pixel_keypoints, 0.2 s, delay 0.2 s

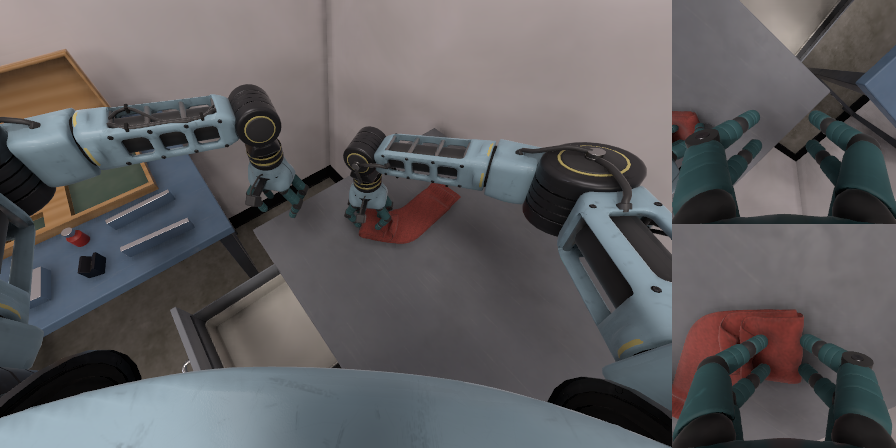R 85 -14 668, 13 55 82, -96 -13 24, 33, tips 18 -24 131, 19 25 131, -19 24 131, -19 -24 131. L -122 -46 579, 0 52 85, -97 -20 12, 50, tips 19 33 131, 19 -33 131, -19 -33 131, -19 34 131. Base. Head 3 58. Camera 786, 0 -52 -85

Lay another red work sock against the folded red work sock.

R531447510544495507521491510t500500500i500500500m500500500r500500500 L433410500431464499458472501t500500500i500500500m500499500r500500500 B500500500 E500499
